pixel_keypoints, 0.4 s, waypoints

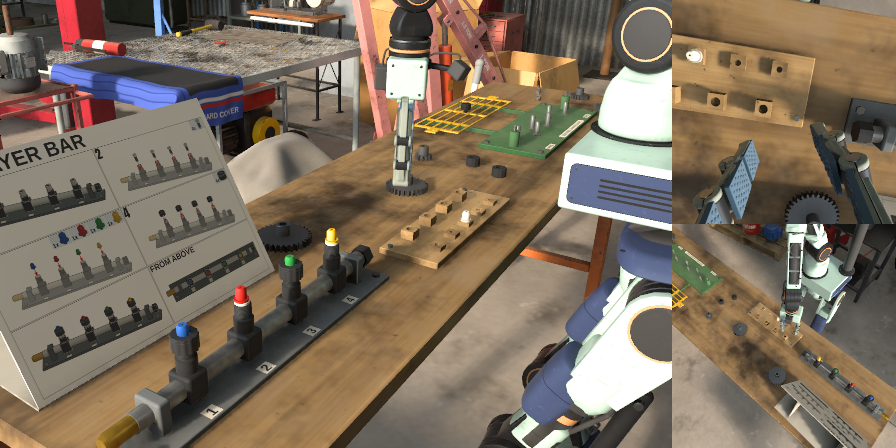R 110 -95 1122, -2 91 41, -15 40 -90, 56. Base. Camera 528, 1 -91 -41

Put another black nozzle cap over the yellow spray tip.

R596290565586381560597401564 B500500500
